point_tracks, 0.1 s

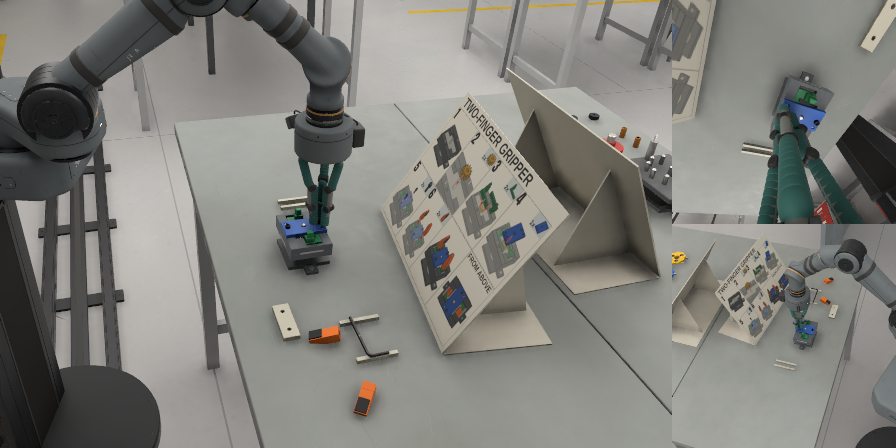R -30 -13 1238, -5 82 57, -16 55 -82, 9. Base. Camera 777, 6 -82 -57
0: (321.5, 159.2, 1.170)
1: (320.2, 211.7, 1.250)
2: (317.4, 220.1, 1.227)
base: (0.000, 0.000, 0.000)

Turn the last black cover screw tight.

0: (321.5, 158.9, 1.169)
1: (322.6, 213.1, 1.244)
2: (316.0, 217.8, 1.231)
